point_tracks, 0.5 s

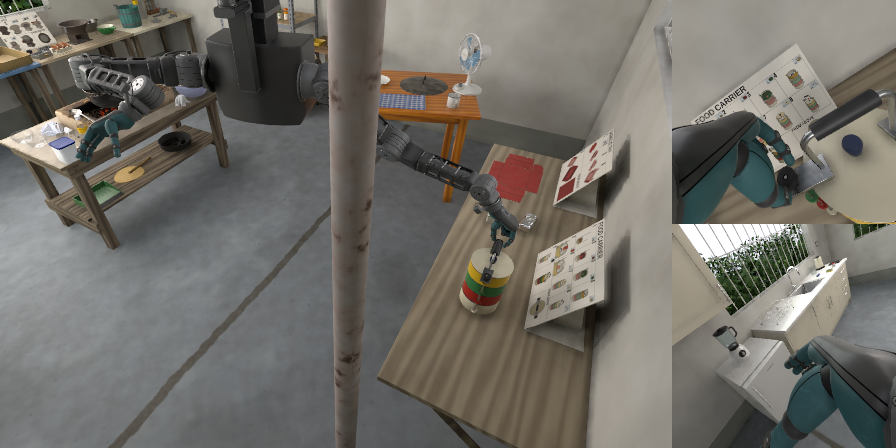R -658 -193 1088, -3 97 -26, -98 1 18, 96, tips 15 -12 123, 21 106 124, 4 106 125, -13 107 122. L 590 61 1408, 1 76 65, -90 -27 33, 13, tips 5 -26 125, 25 -65 126, 7 -45 70, -10 -42 62. Base. Camera 1219, -1 -75 -66
0: (105.7, 114.6, 1.119)
1: (116.2, 152.4, 1.077)
2: (79.7, 154.3, 1.098)
3: (0.015, -0.012, 0.123)
4: (0.021, 0.106, 0.124)
5: (0.004, 0.106, 0.125)
6: (-0.013, 0.107, 0.122)
10: (508.4, 214.3, 1.330)
11: (494.3, 238.8, 1.414)
12: (504.0, 241.4, 1.403)
13: (0.005, -0.026, 0.125)
14: (0.025, -0.065, 0.126)
15: (0.007, -0.045, 0.070)
16: (-0.010, -0.042, 0.062)
base: (0.000, 0.000, 0.000)

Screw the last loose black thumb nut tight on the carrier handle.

10: (508.4, 214.3, 1.330)
11: (496.3, 239.3, 1.412)
12: (502.1, 240.9, 1.405)
13: (0.015, -0.036, 0.122)
14: (0.017, -0.054, 0.124)
15: (0.007, -0.045, 0.069)
